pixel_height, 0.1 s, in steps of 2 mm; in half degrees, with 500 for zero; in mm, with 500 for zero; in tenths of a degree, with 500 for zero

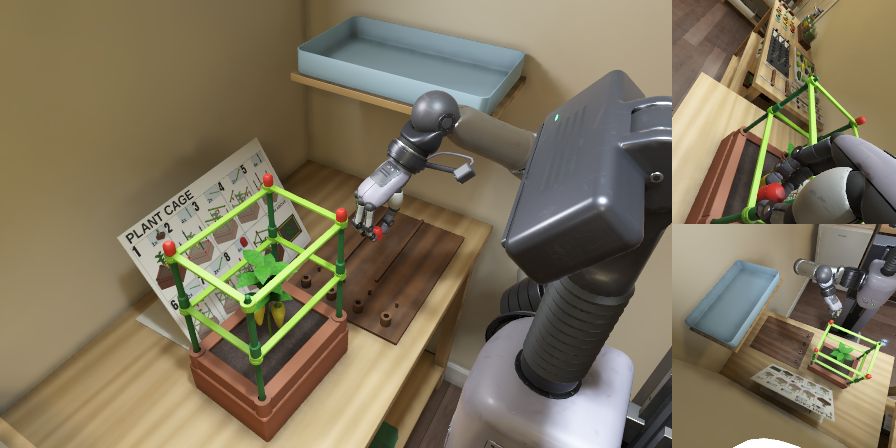R 74 537 615, 0 100 1, -86 1 -50, 11, tips 13 28 104, 20 51 105, 5 51 105, -8 36 47. Base. Camera 1657, 1 65 76, 100 -1 0

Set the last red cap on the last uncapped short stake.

R347237573499490501489t501508498i499496499m500496498r500500500
